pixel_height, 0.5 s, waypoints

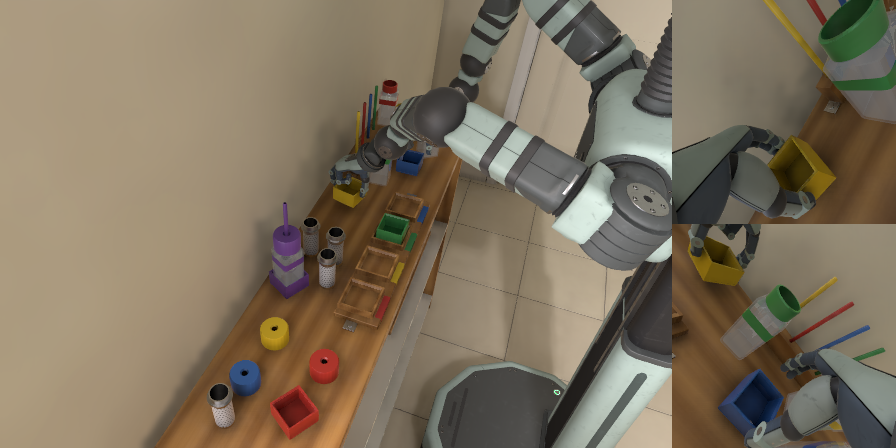R 211 809 1164, 0 100 1, -94 -1 35, 74, tips 13 -4 104, 20 82 105, 5 83 105, -8 34 55. L 52 816 1005, -2 100 0, 81 1 -58, 53, tips 13 -8 104, 20 -74 106, 5 -74 105, -8 -34 49. Base. Camera 875, 1 68 73, 100 -2 0

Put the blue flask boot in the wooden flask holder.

R411146066500500500501t500500500i500500500m500501500r500500499 L368208102500482499485t501487499i500505500m500507499r500498498 B500500500
